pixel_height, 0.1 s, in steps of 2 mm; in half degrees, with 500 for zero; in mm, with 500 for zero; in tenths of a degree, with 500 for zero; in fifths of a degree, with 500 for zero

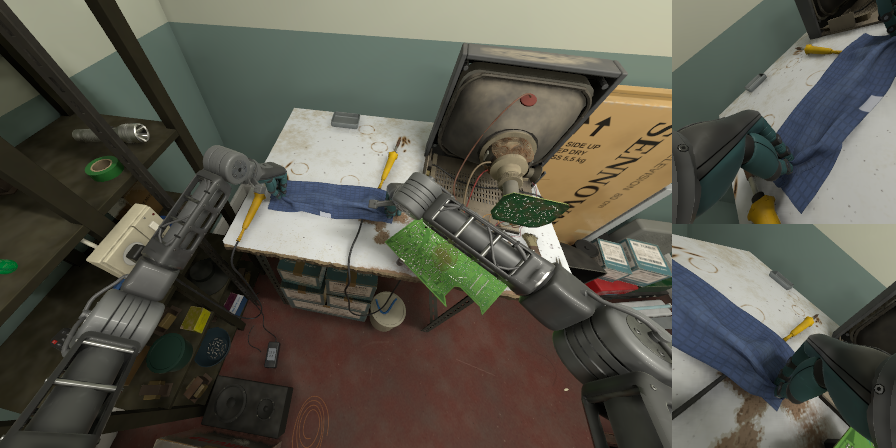R 155 553 428, 1 100 2, 9 -2 100, 0, tips 16 40 125, 21 53 126, 3 47 125, -13 48 122. L -172 552 499, 1 100 3, -52 3 -85, 0, tips 15 -41 124, 22 -52 126, 4 -49 125, -13 -48 122. Base. Head 8 55. Camera 1320, 0 82 57, 100 0 0

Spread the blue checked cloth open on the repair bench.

R389212383500499500509t499487499i500513499m500517500r499518500 L278194383500502500521t500520500i499480500m500476500r499475500 B500500500 E500500
